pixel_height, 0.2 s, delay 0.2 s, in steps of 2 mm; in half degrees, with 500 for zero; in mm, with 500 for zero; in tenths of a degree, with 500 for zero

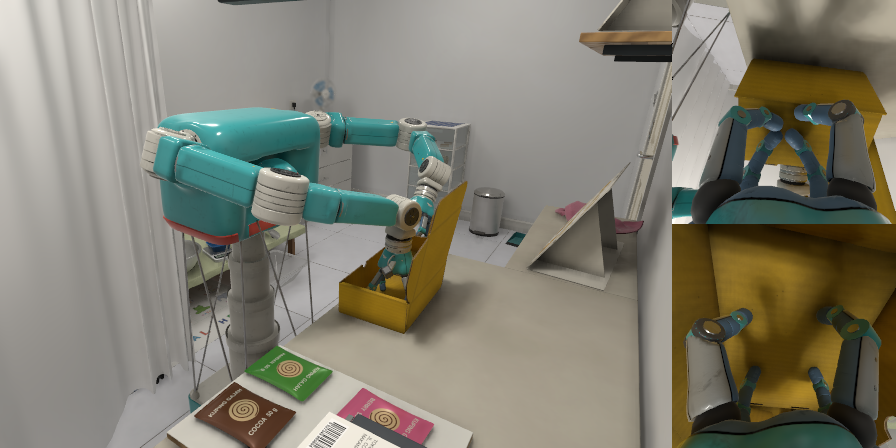R 149 512 896, 0 100 0, -40 0 92, 91, tips 0 -51 123, 53 0 123, 0 53 123, -51 0 123. L 196 431 1042, -37 77 -51, 84 52 18, 22, tips 0 24 118, 11 0 113, 0 -12 114, -11 0 113. Base. Camera 1327, 1 34 94, 100 -2 0

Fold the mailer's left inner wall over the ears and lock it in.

R391301402500500501497i499500501m500497500r505500501 L407245444484501494580t500528505i541500510m500451508r448500509 B500500500
